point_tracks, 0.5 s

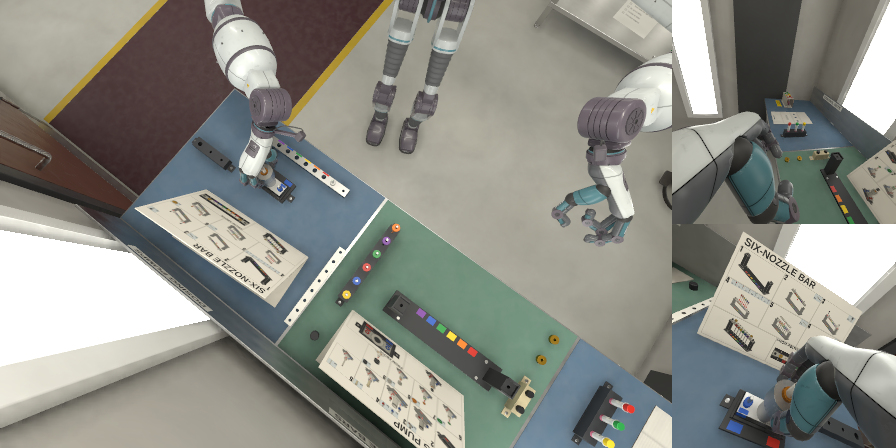R -219 -155 1086, 3 19 98, -67 73 -13, 43, tips 19 23 153, 34 86 155, 8 87 154. L 538 20 804, -36 66 66, -82 -56 12, 25, tips 24 -27 133, 25 -89 136, 9 -55 93. Base. Camera 2014, -1 -18 -98
0: (253.5, 157.7, 0.969)
1: (270.6, 165.1, 1.090)
2: (256.2, 179.8, 1.082)
3: (0.019, 0.023, 0.153)
4: (0.034, 0.086, 0.155)
5: (0.008, 0.087, 0.154)
10: (619.4, 193.7, 0.725)
11: (563.6, 226.1, 0.806)
12: (581.4, 237.2, 0.801)
13: (0.024, -0.027, 0.133)
14: (0.025, -0.089, 0.136)
15: (0.009, -0.055, 0.093)
base: (0.000, 0.000, 0.000)

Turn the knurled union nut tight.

0: (254.2, 157.6, 0.968)
1: (265.3, 161.3, 1.093)
2: (263.1, 183.3, 1.079)
3: (0.020, 0.018, 0.153)
4: (0.034, 0.091, 0.155)
5: (0.008, 0.092, 0.154)
10: (619.9, 193.4, 0.725)
11: (564.1, 225.9, 0.806)
12: (581.7, 236.9, 0.801)
13: (0.024, -0.026, 0.133)
